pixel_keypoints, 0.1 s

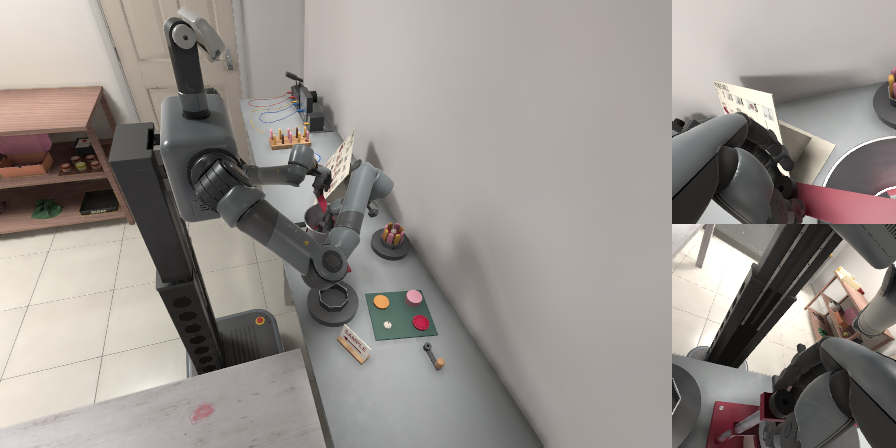R 8 14 1134, -8 72 69, -99 -16 5, 32, tips 17 22 123, 26 70 125, 6 71 124, -15 71 121. L -56 -128 1275, -6 73 68, -52 55 -65, 29, tips 17 -22 123, 26 -69 124, 6 -66 125, -14 -66 121. Base. Camera 1023, 8 -73 -68

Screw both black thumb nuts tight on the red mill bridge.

R504463498507505501495504495t500505500i500500501m500497500r500496500 L485409497482451505485446492t504463487i499519494m500508496r500501500
